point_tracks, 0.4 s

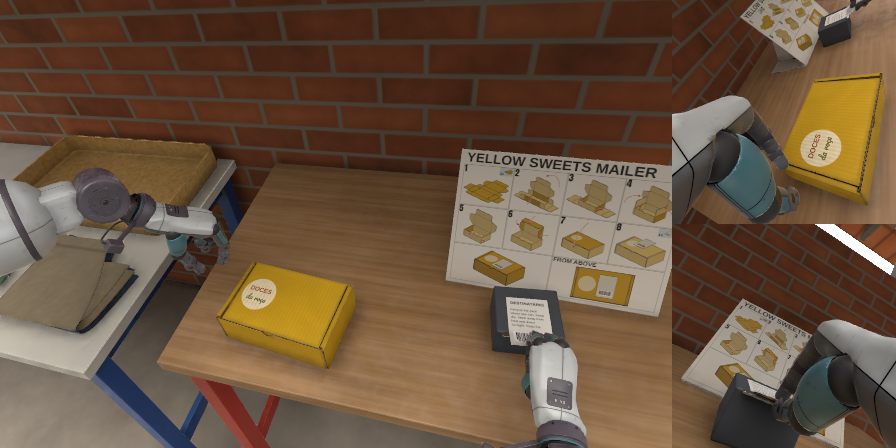R 351 220 785, 23 -8 97, 16 -98 -12, 0, tips 22 50 152, 25 66 154, 9 55 79. L -263 79 921, 12 71 70, -91 35 -20, 12, tips 21 -35 153, 23 -81 155, 9 -54 93. Base. Camera 835, -12 -71 -69
0: (548.5, 374.9, 0.668)
1: (531.5, 352.2, 0.786)
2: (533.9, 341.6, 0.783)
3: (0.022, 0.050, 0.152)
4: (0.025, 0.066, 0.154)
5: (0.009, 0.055, 0.079)
10: (188.3, 220.0, 0.838)
11: (201.1, 263.9, 0.918)
12: (216.2, 258.1, 0.924)
13: (0.021, -0.035, 0.153)
14: (0.023, -0.081, 0.155)
15: (0.009, -0.054, 0.093)
base: (0.000, 0.000, 0.000)

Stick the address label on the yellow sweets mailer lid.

0: (551.3, 364.4, 0.653)
1: (533.6, 343.0, 0.771)
2: (536.1, 332.1, 0.768)
3: (0.024, 0.063, 0.147)
4: (0.028, 0.051, 0.148)
5: (0.009, 0.056, 0.078)
10: (188.3, 219.9, 0.838)
11: (201.1, 263.8, 0.918)
12: (216.2, 258.0, 0.924)
14: (0.023, -0.082, 0.154)
15: (0.009, -0.054, 0.094)
